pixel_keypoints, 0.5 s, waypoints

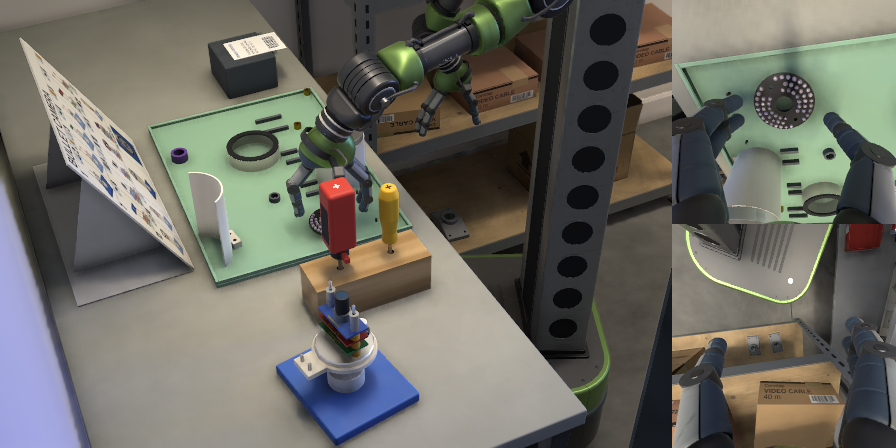R 264 -235 2239, -2 86 51, -92 19 -35, 126, tips 0 -75 146, 12 74 147, -12 74 147. L -8 -33 1603, 5 77 63, -99 14 -9, 89, tips 0 54 145, 12 -52 147, -12 -52 147. Base. Camera 1902, -4 -77 -63

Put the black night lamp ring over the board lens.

R615277500i500500500m500500500 L490405512461498511527484511t500500500i500500500m500500500 B500500500
